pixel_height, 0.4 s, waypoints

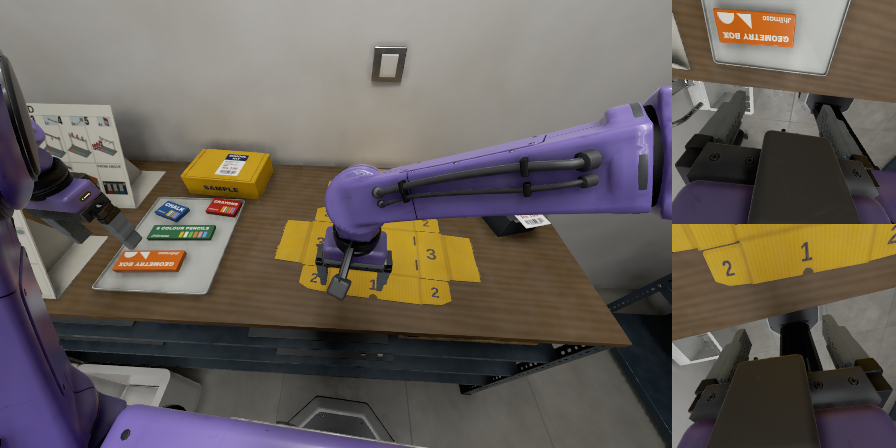R 30 424 229, 0 100 0, 99 0 -12, 94. L -426 366 283, 0 100 0, 99 0 -12, 94. Base. Head 7 49. Camera 579, 0 76 65, 100 0 0

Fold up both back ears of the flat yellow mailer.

R351278154 L104237212500500500500 B500500439
